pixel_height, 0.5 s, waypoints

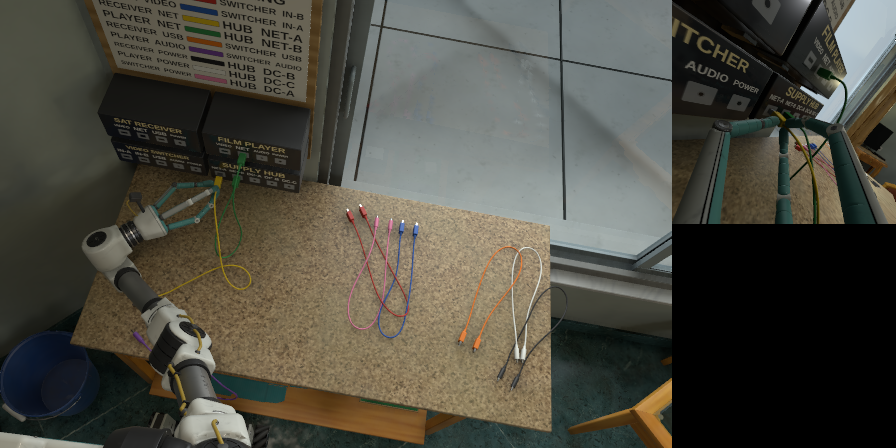R -200 1242 694, 82 -3 58, 58 -2 -82, 9, tips 0 -15 199, 7 5 200, -8 4 200. Base. Camera 1419, 8 89 44, 100 -8 0

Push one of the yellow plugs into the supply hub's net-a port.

R212187177500500500491t500500500i496494498m509496498 B500500500
